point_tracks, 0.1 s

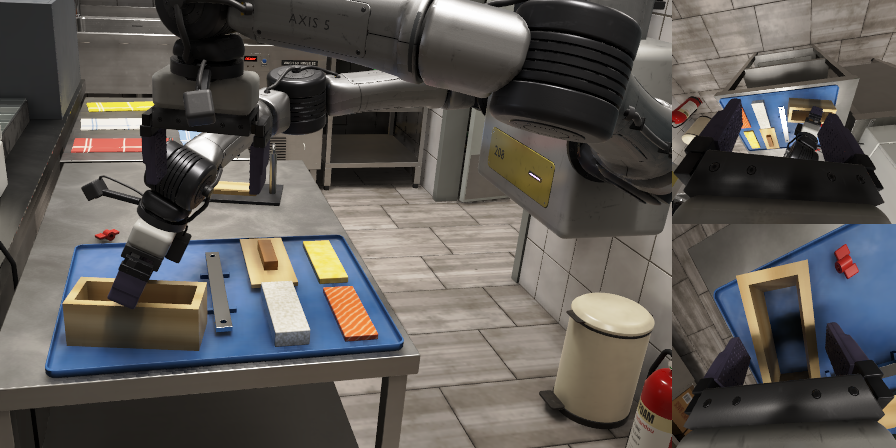R -287 77 991, -46 82 33, -2 -38 92, 94. L -132 -53 717, -7 91 40, -99 -10 5, 94. Base. Camera 1415, 6 -92 -39
0: (164.8, 207.3, 0.951)
1: (122.2, 296.7, 0.939)
2: (142.3, 260.0, 1.044)
10: (206.1, 53.7, 0.669)
11: (151.7, 166.4, 0.719)
12: (261.0, 177.2, 0.714)
base: (0.000, 0.000, 0.000)

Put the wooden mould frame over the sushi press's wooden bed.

0: (165.7, 222.6, 0.960)
1: (123.6, 311.5, 0.947)
2: (143.0, 273.6, 1.052)
10: (206.4, 53.8, 0.669)
11: (151.9, 166.4, 0.719)
12: (261.2, 177.2, 0.714)
